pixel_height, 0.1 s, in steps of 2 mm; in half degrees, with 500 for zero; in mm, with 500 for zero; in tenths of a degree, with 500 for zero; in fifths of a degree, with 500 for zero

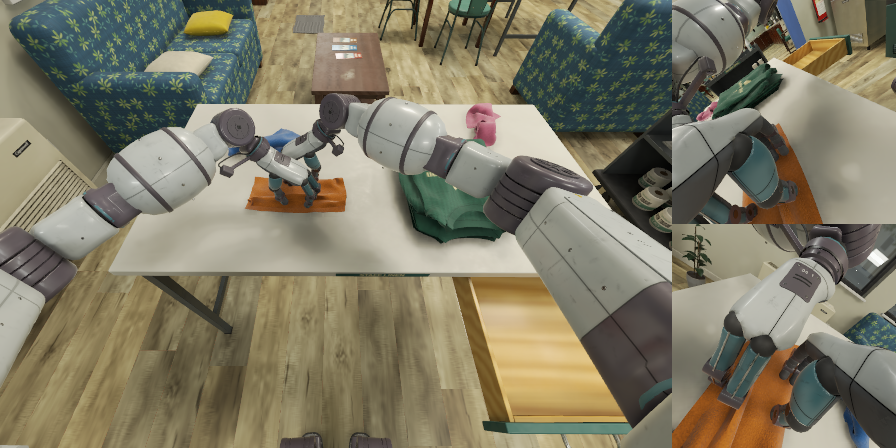R -108 598 585, -2 100 0, -100 -2 6, 46, tips 21 25 153, 30 91 155, 6 91 154. L -116 592 498, 2 100 0, -100 2 5, 46, tips 21 -25 153, 30 -91 154, 6 -91 154. Base. Head 0 55. Camera 1423, 0 82 57, 100 0 0

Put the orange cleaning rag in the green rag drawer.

R300179412500500500501t500500500m500500500 L295200414500501500501t500501500i500500500m500500500 B500500500 E500499
